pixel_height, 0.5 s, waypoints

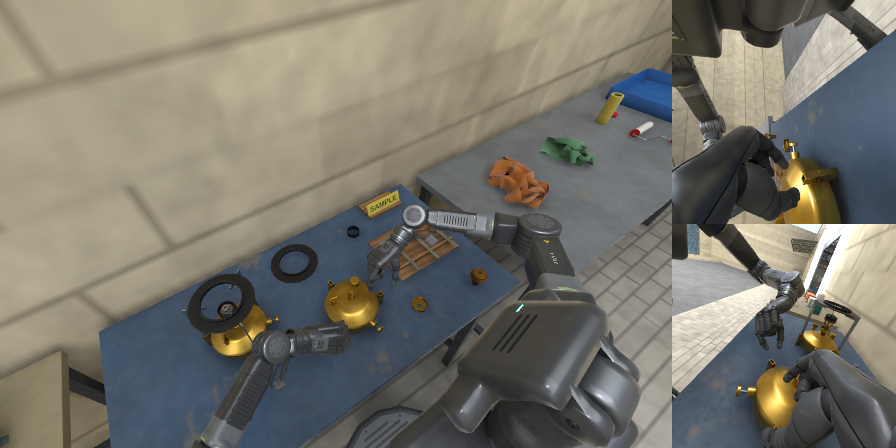R 94 810 488, -5 91 -42, -89 -24 -39, 42, tips 15 8 124, 15 86 126, 6 44 74, -10 41 66, -21 39 60. L -37 842 362, 25 70 66, -95 6 29, 15, tips 15 -26 125, 15 -68 125, 7 -43 74, -10 -40 66, -22 -39 60. Base. Camera 939, -4 74 67, 100 5 0

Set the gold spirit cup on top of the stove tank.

R409287089471569489501t500499500i500500500m500500500r500500500l500500500 L338332097500500500501t499499500i500500500m500500500r500500500l500500500 B500500500
